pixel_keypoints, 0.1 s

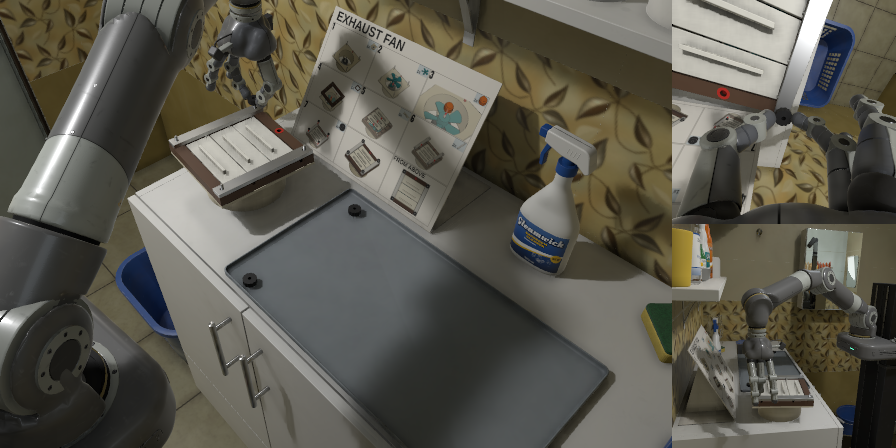R -174 -273 1219, -4 67 74, -79 -47 39, 20, tips 0 -23 176, 30 94 176, 0 20 178, -30 94 176. Camera 809, -2 -70 -71

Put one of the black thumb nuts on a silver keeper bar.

R412231503422311506413304501t500505499i500501500m500490497r500500500
